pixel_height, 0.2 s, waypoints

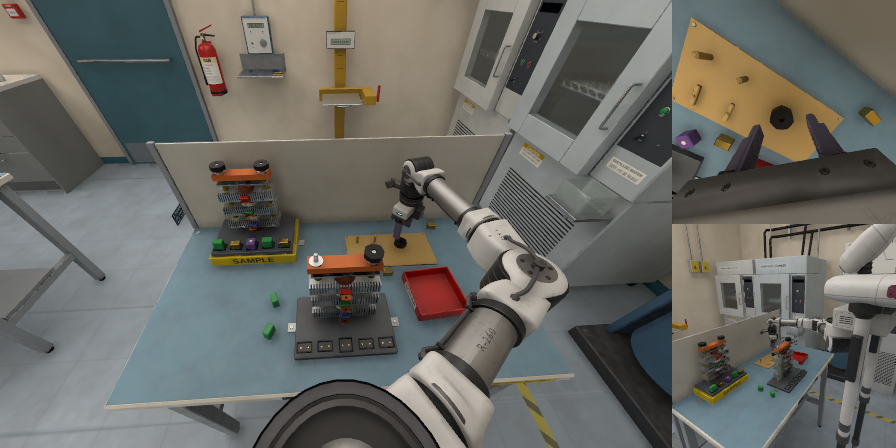R 217 568 571, 0 100 2, 66 -1 75, 60. Base. Camera 645, 0 69 72, 100 0 0

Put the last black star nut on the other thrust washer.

R401230069501500500500 B500500500
